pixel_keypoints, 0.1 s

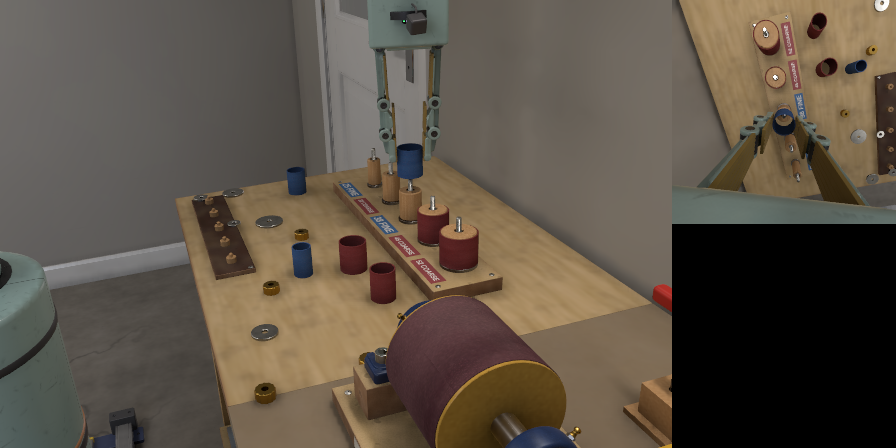R 121 -130 1115, 6 91 41, -100 4 7, 42. Base. Camera 1300, -6 -91 -41

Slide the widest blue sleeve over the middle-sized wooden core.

R571277502590384502555386502 B500500500
